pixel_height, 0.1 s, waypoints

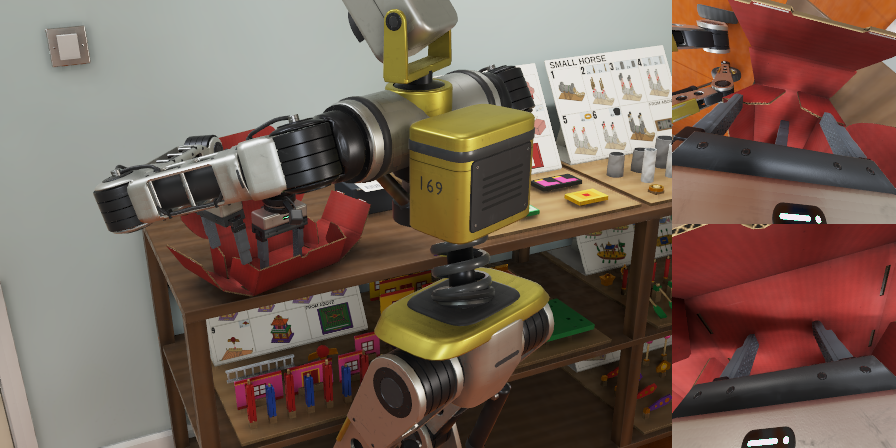R -145 703 1502, -3 100 4, -76 0 -64, 76. L -237 633 1408, 14 99 5, -62 4 78, 109. Base. Camera 718, -2 38 92, 100 4 0

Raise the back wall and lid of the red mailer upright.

R281263003500500500501 L229252077500500499487 B500500500
